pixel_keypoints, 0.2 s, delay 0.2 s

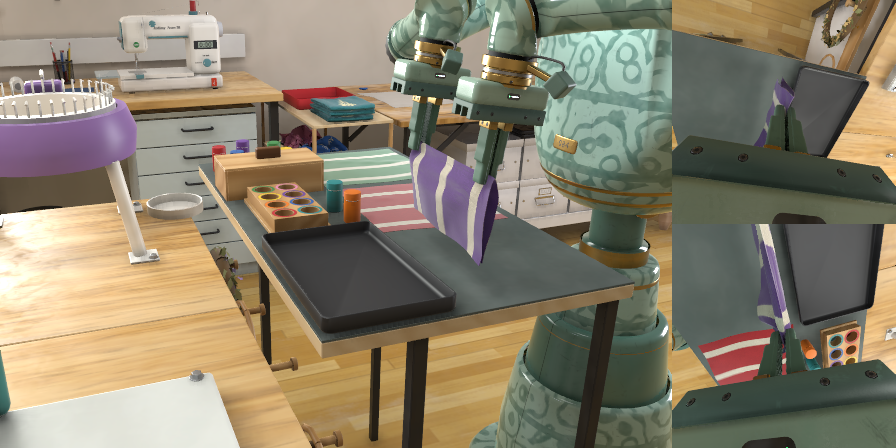R 131 -129 1069, -15 94 30, -92 -2 -39, 7. L 196 -65 897, -15 94 30, -92 -2 -38, 2. Base. Camera 427, 1 -94 -35

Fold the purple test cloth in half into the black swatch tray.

R573261488558377484545375485 L640290487607424482619428481
